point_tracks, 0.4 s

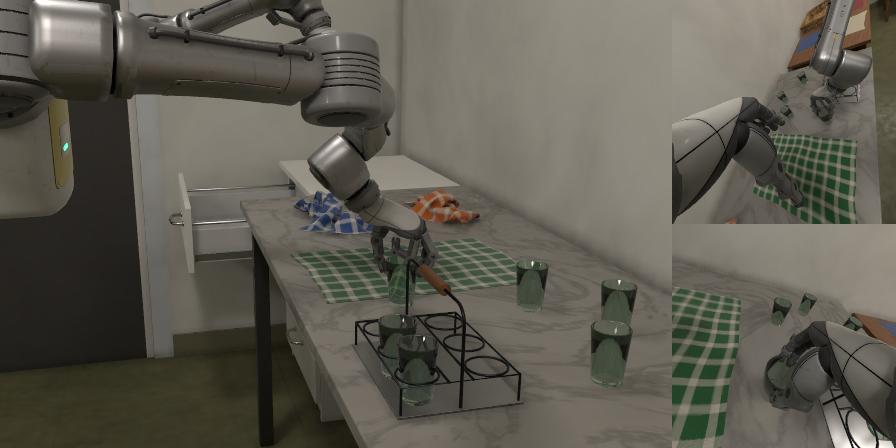R 119 74 1341, 6 86 50, 98 5 -21, 48, tips 13 18 134, 26 82 136, 7 82 135, -11 45 62. L 4 -244 1481, 0 96 26, -82 -15 56, 104, tips 9 10 133, 25 -112 135, 6 -113 135, -11 -113 131. Base. Camera 1319, 0 -96 -26
0: (400.5, 206.0, 1.281)
1: (382.7, 263.2, 1.348)
2: (420.3, 265.6, 1.334)
3: (0.013, 0.018, 0.134)
4: (0.026, 0.082, 0.136)
5: (0.007, 0.082, 0.135)
6: (-0.011, 0.045, 0.062)
10: (336.6, 38.2, 1.450)
11: (311.9, 98.6, 1.516)
12: (362.9, 102.2, 1.447)
13: (0.009, 0.010, 0.133)
14: (0.025, -0.112, 0.135)
15: (0.006, -0.113, 0.135)
16: (-0.011, -0.113, 0.131)
base: (0.000, 0.000, 0.000)

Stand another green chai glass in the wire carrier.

0: (384.8, 190.2, 1.251)
1: (375.2, 249.5, 1.319)
2: (404.1, 253.0, 1.299)
3: (0.014, 0.036, 0.131)
4: (0.025, 0.072, 0.134)
5: (0.007, 0.073, 0.133)
6: (-0.011, 0.047, 0.060)
10: (336.4, 38.1, 1.449)
11: (311.8, 98.5, 1.515)
12: (362.7, 102.1, 1.446)
